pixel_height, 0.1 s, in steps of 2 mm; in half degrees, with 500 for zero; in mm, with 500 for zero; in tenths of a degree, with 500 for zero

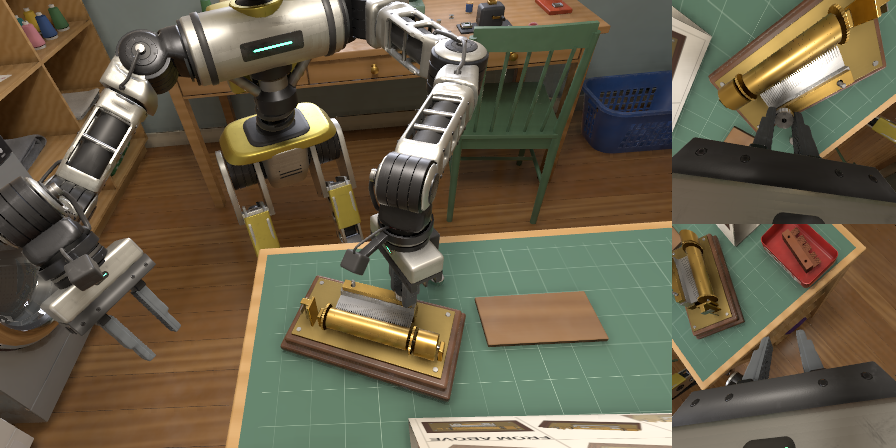R -274 452 280, 44 87 -24, -48 0 -88, 35. L 51 517 377, 0 100 0, -41 0 91, 23. Base. Camera 1413, -7 70 71, 100 10 0

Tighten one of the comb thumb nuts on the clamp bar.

R156336481 L402290448500559500490 B500500500
